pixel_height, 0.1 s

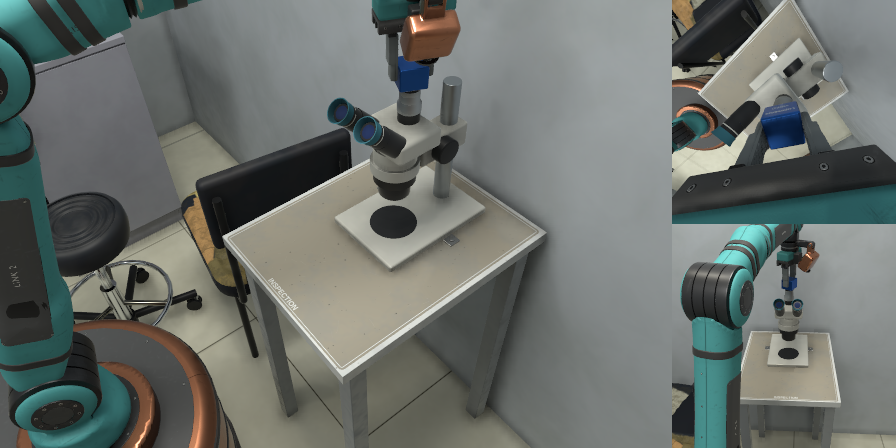R 90 448 774, 0 100 0, 98 0 18, 45. Camera 777, -4 71 70, 100 5 0

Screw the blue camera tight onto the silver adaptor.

R410068329500501500517
